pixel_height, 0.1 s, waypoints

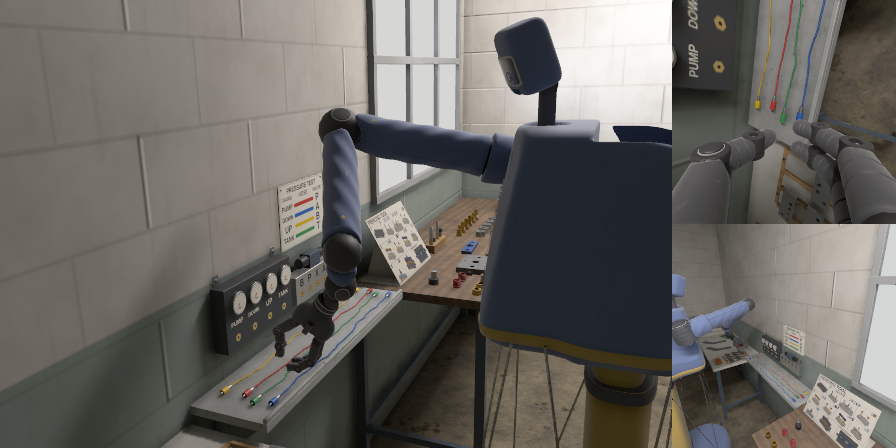R -148 694 1423, -54 81 25, 77 59 -26, 20, tips 0 -22 176, 15 20 178, -15 20 178. Base. Camera 841, -1 24 97, 100 4 0

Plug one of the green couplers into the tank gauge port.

R285357138500500500501t500500500i500500500m500500500
